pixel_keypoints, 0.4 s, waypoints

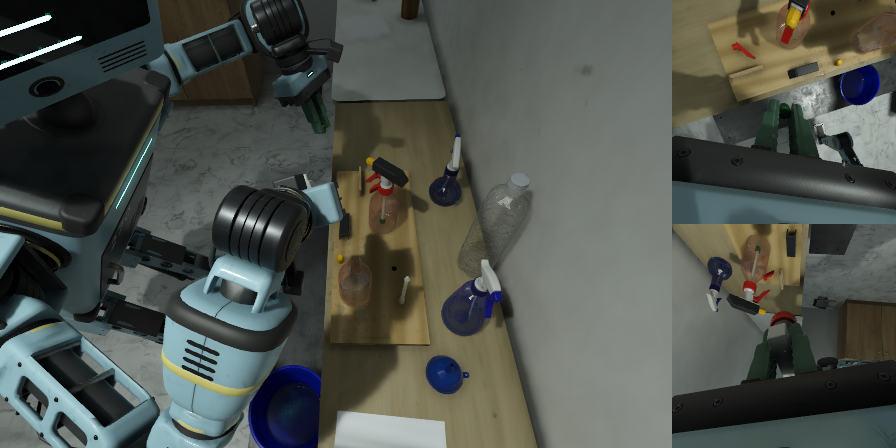R -29 -34 537, 21 -19 96, -94 24 25, 17. L -31 -207 724, 33 69 64, -53 70 -48, 13. Base. Camera 720, -5 -58 -81

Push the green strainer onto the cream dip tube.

R397574558437492510427498509 L461267500482354504486346496 B500500500
